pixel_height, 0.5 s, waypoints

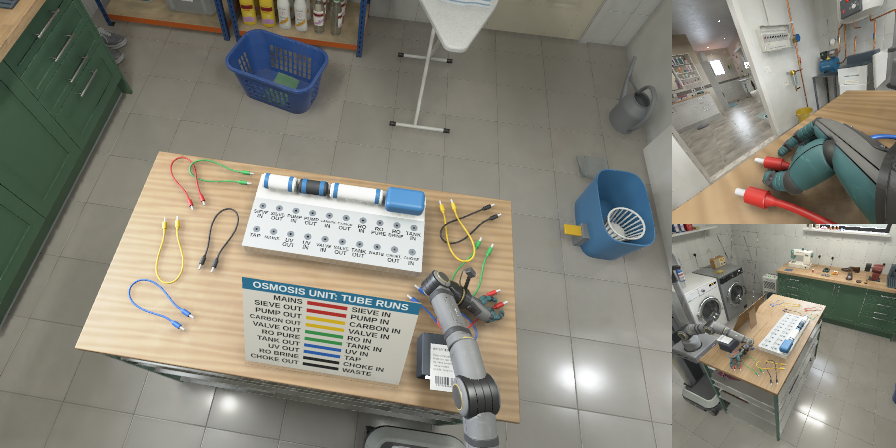R 496 1182 332, 81 50 31, 36 0 -93, 16, tips 14 20 105, 13 59 106, 6 37 62. Base. Camera 1191, 2 89 45, 100 -2 0

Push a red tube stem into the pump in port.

R496306006500501502488t499508500i500491500m499500501 B500500500
